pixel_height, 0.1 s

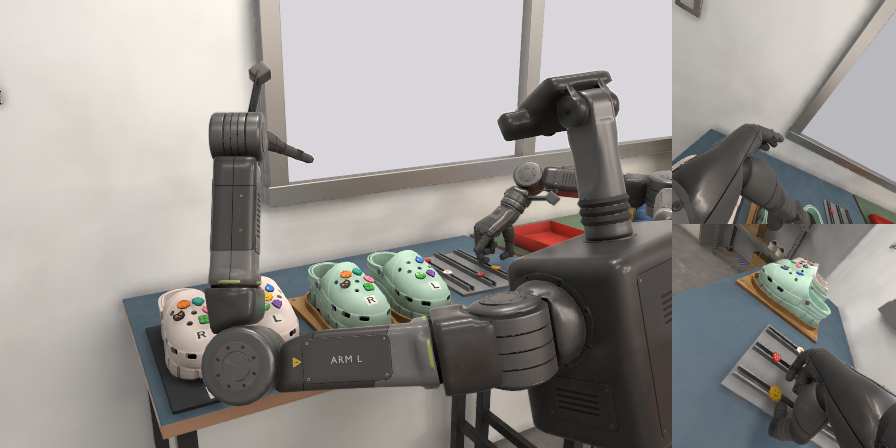R 370 476 1297, -1 100 -1, -92 -2 -39, 19, tips 17 23 106, 17 70 107, 6 44 74, -10 40 66, -22 39 59. L -99 152 992, 58 38 72, 77 3 -64, 96, tips 15 12 123, 21 -106 124, 4 -106 125, -13 -107 122, -28 -104 102. Base. Camera 509, -1 27 96, 100 3 0

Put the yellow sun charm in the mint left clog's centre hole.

R493263029500500500501t500500500i500500500m500499499l500500500 L281154357500500500500 B500500500
